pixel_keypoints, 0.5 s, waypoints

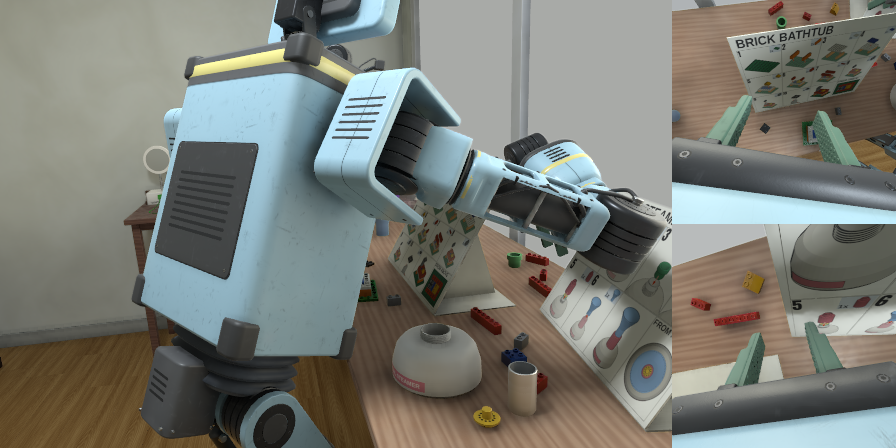R 458 45 1069, 38 87 31, 14 28 -95, 47. L 118 -266 1366, 55 83 6, -27 25 -93, 71. Base. Camera 478, -7 -97 -24

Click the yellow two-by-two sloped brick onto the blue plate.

R709455588722519571728534576 L519295500539353500546350500 B500500500
